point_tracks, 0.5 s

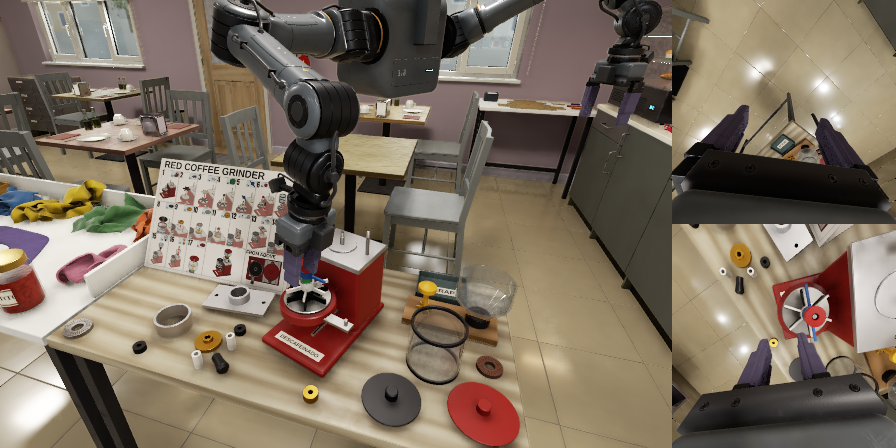R -62 84 632, -14 82 56, 61 -37 70, 38. L 668 -271 890, -1 88 47, 23 46 -86, 94. Base. Camera 1344, 1 -88 -47
0: (306.8, 213.9, 0.565)
1: (288.8, 278.0, 0.612)
2: (310.9, 262.9, 0.652)
10: (620.6, 61.9, 0.833)
11: (623.0, 119.3, 0.841)
12: (583.2, 110.2, 0.939)
base: (0.000, 0.000, 0.000)

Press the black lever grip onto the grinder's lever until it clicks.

0: (231.4, 235.3, 0.560)
1: (217.7, 294.8, 0.613)
2: (246.5, 280.3, 0.649)
10: (620.7, 61.9, 0.833)
11: (623.1, 119.2, 0.841)
12: (583.3, 110.1, 0.938)
